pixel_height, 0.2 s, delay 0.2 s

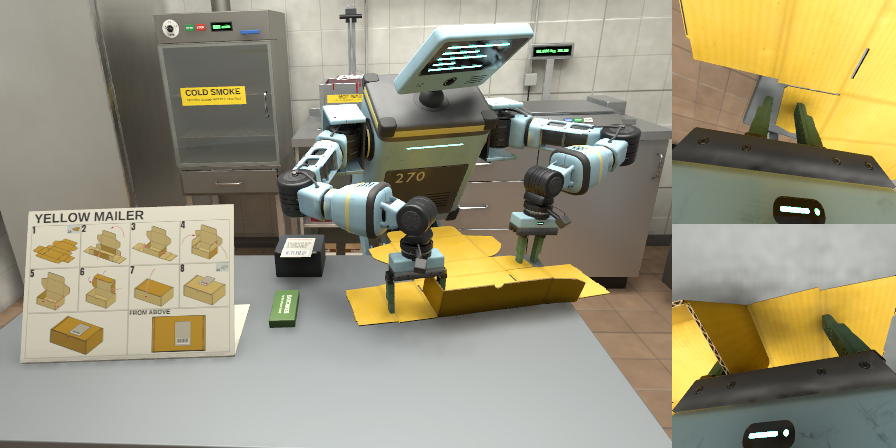R 157 567 923, 1 100 -3, -99 0 -17, 101. L 482 568 1133, -10 99 -2, -98 -10 -17, 31. Base. Camera 583, -1 37 93, 100 4 0

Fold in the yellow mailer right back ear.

R414309001503500501499 L521258013500500501499 B500500500
